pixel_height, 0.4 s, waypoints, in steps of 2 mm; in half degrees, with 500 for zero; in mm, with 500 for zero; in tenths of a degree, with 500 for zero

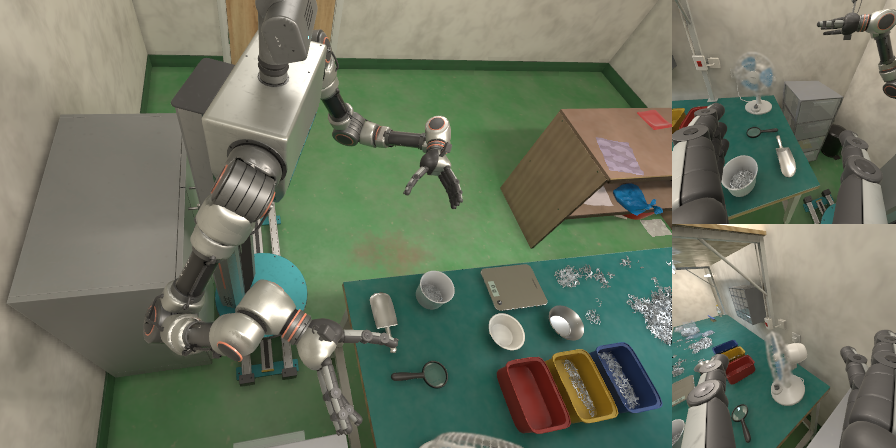R 164 714 158, 87 12 -48, -49 1 -87, 126, tips 0 -76 145, 23 98 133, 0 74 147, -23 98 133. L 405 858 703, -15 20 -97, -99 -2 15, 126, tips 0 76 145, 23 -74 147, 0 -74 147, -23 -74 147. Base. Camera 2013, 11 82 55, 99 -14 0

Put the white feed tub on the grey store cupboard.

R374374644500498503498t500505500i500504496m500495500r500504496 L431196574502498500500 B500500500
